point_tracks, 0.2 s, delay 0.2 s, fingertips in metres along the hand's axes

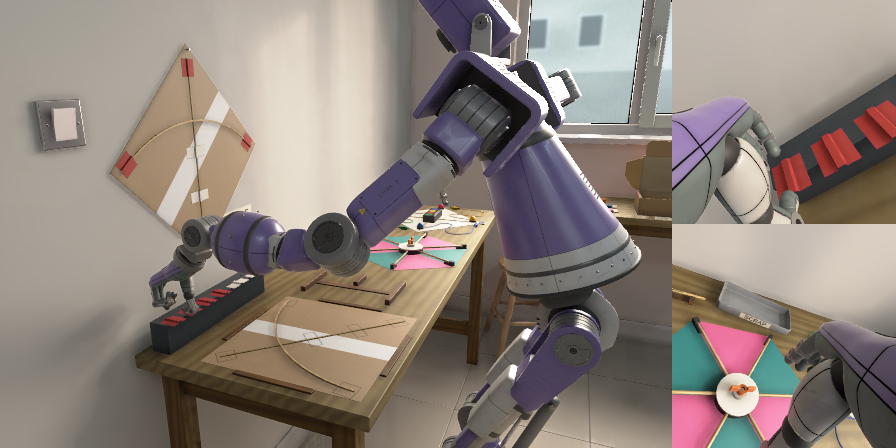R 311 -81 1647, 2 96 27, -58 -21 79, 96, tips 15 -12 123, 21 106 124, 4 106 125, -13 107 122. L -346 194 1101, 1 96 26, 93 9 -37, 24, tips 16 -20 108, 17 -73 107, 7 -44 72, -10 -40 64. Base. Camera 561, -2 -96 -27
0: (431.7, 161.2, 1.615)
1: (443.9, 201.1, 1.601)
2: (418.0, 195.1, 1.693)
3 thumb: (0.015, -0.012, 0.123)
4 index: (0.021, 0.106, 0.124)
5 middle: (0.004, 0.106, 0.125)
6 ring: (-0.013, 0.107, 0.122)
10: (170.1, 259.9, 1.070)
11: (183.9, 313.6, 1.093)
12: (167.6, 310.6, 1.109)
13 thumb: (0.016, -0.020, 0.108)
14 index: (0.017, -0.073, 0.107)
15 middle: (0.007, -0.044, 0.072)
16 ring: (-0.010, -0.040, 0.064)
base: (0.000, 0.000, 0.000)

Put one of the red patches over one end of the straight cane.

0: (431.8, 161.3, 1.615)
1: (444.0, 201.1, 1.602)
2: (418.0, 195.1, 1.693)
10: (165.3, 261.2, 1.072)
11: (180.3, 315.2, 1.093)
12: (162.5, 311.5, 1.113)
13 thumb: (0.015, -0.015, 0.106)
14 index: (0.016, -0.078, 0.107)
15 middle: (0.007, -0.044, 0.075)
16 ring: (-0.010, -0.040, 0.066)
